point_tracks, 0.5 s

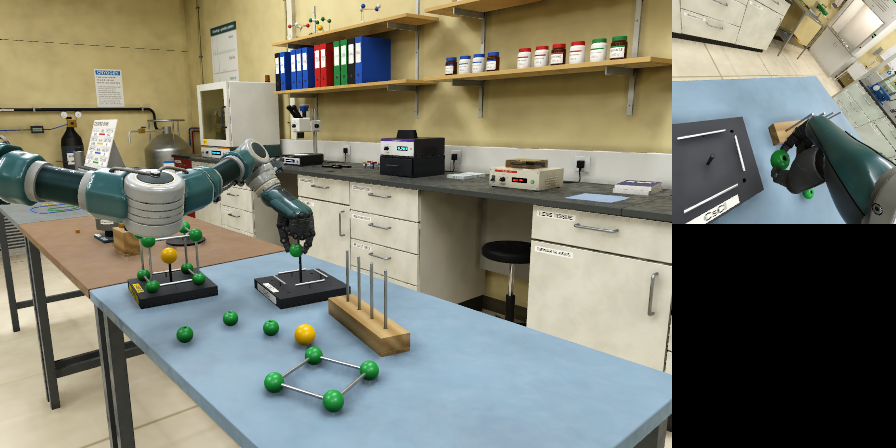R -89 52 1188, 1 98 19, 93 6 -35, 13, tips 15 28 124, 15 67 125, 6 45 62, -10 41 57, -22 41 51. Base. Camera 421, -2 -98 -20
0: (293.8, 193.0, 1.165)
1: (288.6, 245.5, 1.194)
2: (302.0, 246.6, 1.182)
3: (0.015, 0.028, 0.124)
4: (0.015, 0.067, 0.125)
5: (0.006, 0.045, 0.062)
6: (-0.010, 0.041, 0.057)
7: (-0.022, 0.041, 0.051)
base: (0.000, 0.000, 0.000)

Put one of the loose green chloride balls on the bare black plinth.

0: (304.2, 189.1, 1.286)
1: (301.8, 237.2, 1.311)
2: (309.7, 237.4, 1.307)
3: (0.017, 0.043, 0.120)
4: (0.017, 0.053, 0.121)
6: (-0.010, 0.044, 0.055)
7: (-0.022, 0.042, 0.051)
